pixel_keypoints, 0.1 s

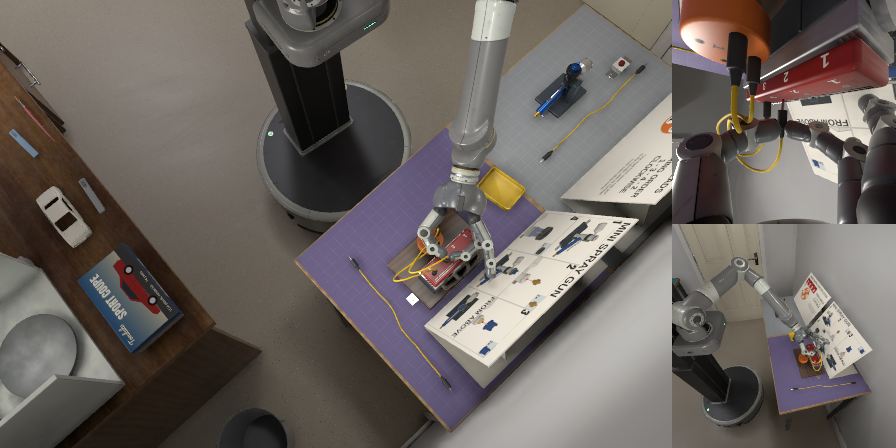R 252 75 1285, -14 96 24, 97 18 -16, 3, tips 0 -16 159, 30 94 177, 0 11 161, -30 93 176. Base. Camera 1388, -9 -31 -95

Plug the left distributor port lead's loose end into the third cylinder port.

R621473505607549505614551506t500509495i500500500m500486492r500500500
